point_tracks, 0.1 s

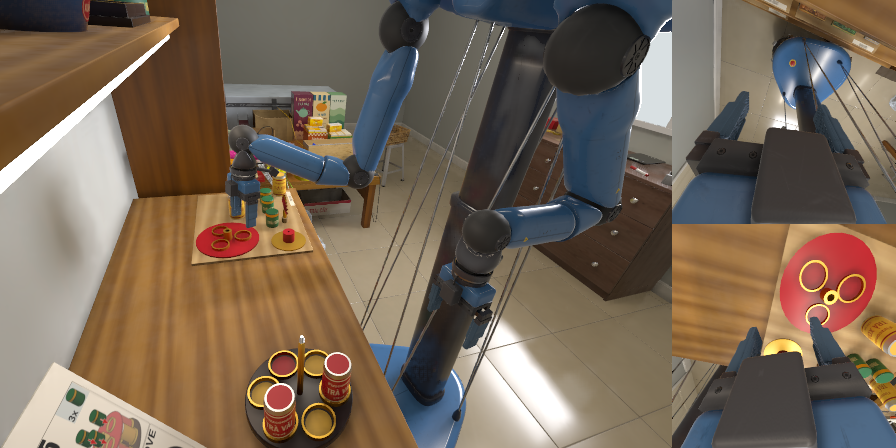R -266 -20 964, -13 87 47, -68 -42 60, 71. L 237 201 687, -8 85 53, -45 -50 74, 94. Base. Camera 645, 8 -85 -53
0: (242.5, 176.9, 0.908)
1: (250.9, 222.7, 0.937)
2: (234.6, 209.7, 0.991)
10: (467.3, 276.7, 0.624)
11: (432.0, 302.5, 0.729)
12: (471.5, 342.6, 0.645)
base: (0.000, 0.000, 0.000)

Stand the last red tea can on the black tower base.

0: (239.9, 169.2, 0.951)
1: (248.8, 212.9, 0.983)
2: (232.6, 201.1, 1.035)
10: (467.4, 276.6, 0.624)
11: (432.1, 302.4, 0.729)
12: (471.6, 342.5, 0.645)
